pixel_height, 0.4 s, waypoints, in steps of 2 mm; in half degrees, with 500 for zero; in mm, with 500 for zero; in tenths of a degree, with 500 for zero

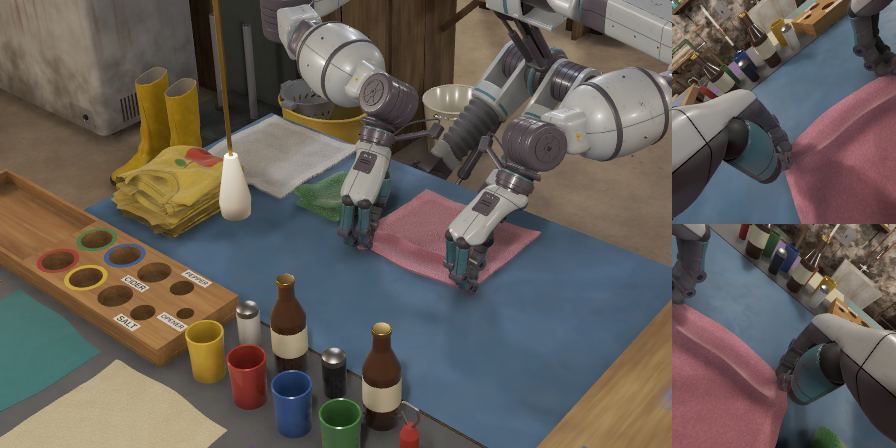R 28 985 1451, -2 100 -2, -51 -3 -86, 0, tips 22 56 149, 29 69 153, 6 70 153. L 201 985 1322, -2 100 -2, 73 3 68, 0, tips 22 -51 150, 29 -71 154, 6 -67 152. Base. Camera 1805, -2 55 84, 100 3 0

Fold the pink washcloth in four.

R366233413499501502500t502514494i500486495m501494498 L470273412500499500500t502482493i500517494m501505498 B500500500
